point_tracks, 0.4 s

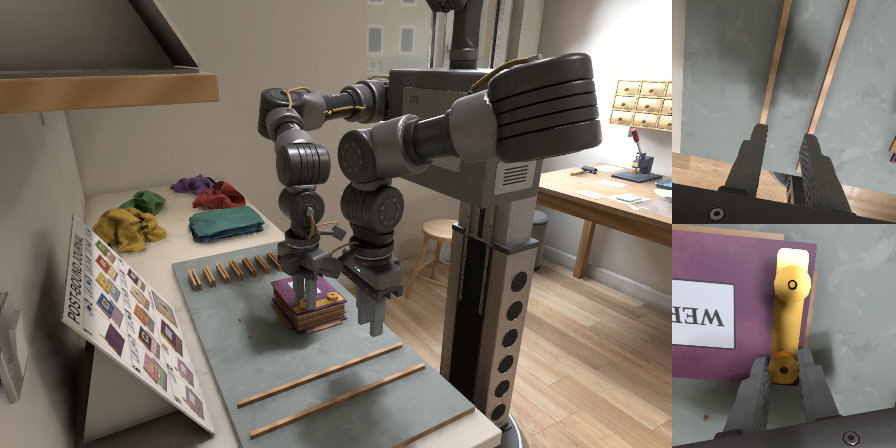R -64 158 896, 1 93 36, 72 25 -65, 24. L 57 165 725, 1 93 36, -47 -32 83, 29. Base. Camera 1371, -1 -93 -36
0: (302.0, 246.4, 0.852)
1: (297.4, 295.3, 0.910)
2: (311.4, 302.9, 0.882)
10: (370.2, 257.0, 0.682)
11: (361.6, 314.3, 0.745)
12: (377.0, 328.9, 0.705)
base: (0.000, 0.000, 0.000)

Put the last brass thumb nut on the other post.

0: (302.0, 246.5, 0.852)
1: (295.9, 294.6, 0.914)
2: (313.0, 304.0, 0.878)
10: (370.3, 257.0, 0.682)
11: (361.7, 314.3, 0.746)
12: (377.1, 328.9, 0.705)
